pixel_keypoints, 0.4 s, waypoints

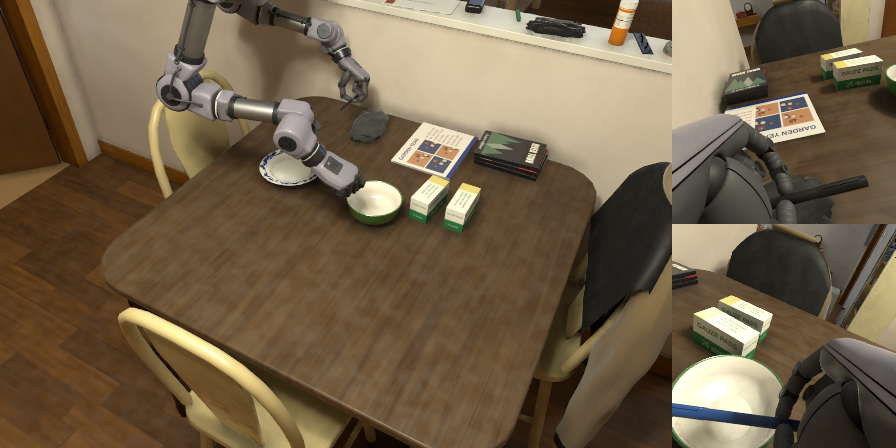R 32 -84 1424, 17 55 82, 89 26 -36, 0, tips 15 35 108, 21 52 110, 5 44 63, -12 43 55, -28 40 51. L 53 -380 1766, -13 94 33, -95 -22 24, 0, tips 17 -34 108, 21 -52 110, 5 -45 62, -12 -43 56, -28 -40 51. Base. Camera 1752, 0 -75 -67

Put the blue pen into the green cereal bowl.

R530400500527452494537452496t502511495i499489493m500501499r500500500l500501499 L521260500512318501520319499t502489494i500509495m500500500r500500500l500500500 B500500500
